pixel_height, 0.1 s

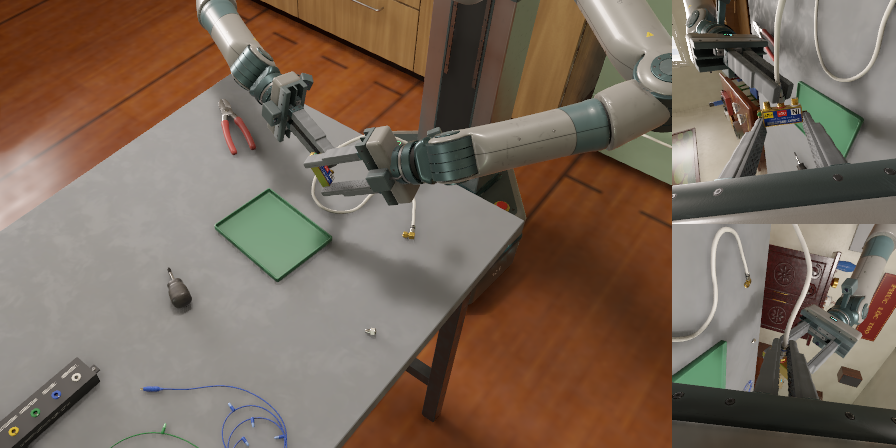R -9 885 927, 58 16 -80, 16 -98 -8, 10. L -23 883 878, -79 50 35, 46 86 -20, 54. Camera 1020, 0 76 66, 100 0 0

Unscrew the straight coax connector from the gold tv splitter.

R328156135509500522490 L320174139490500478490
